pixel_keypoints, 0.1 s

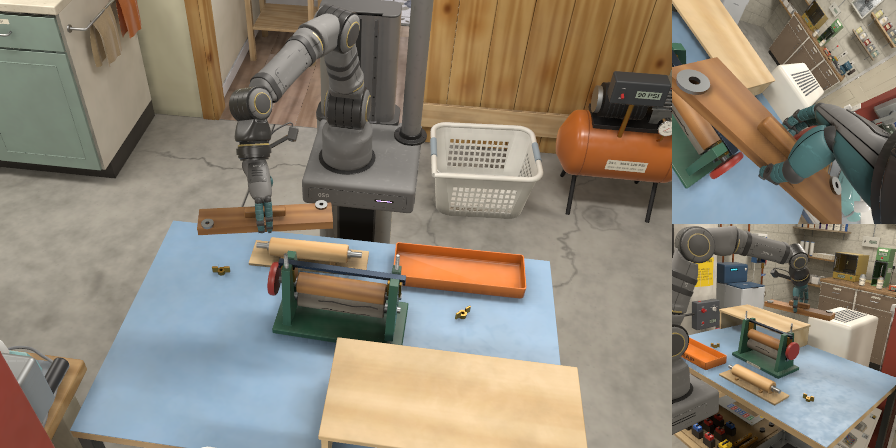R -137 -15 1311, 1 73 68, 8 68 -73, 50, tips 13 9 104, 20 71 105, 5 71 105. Base. Camera 2024, 0 -73 -68

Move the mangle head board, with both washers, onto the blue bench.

R388428527393484520396512530t503528494i499486498m500485497 B500500500
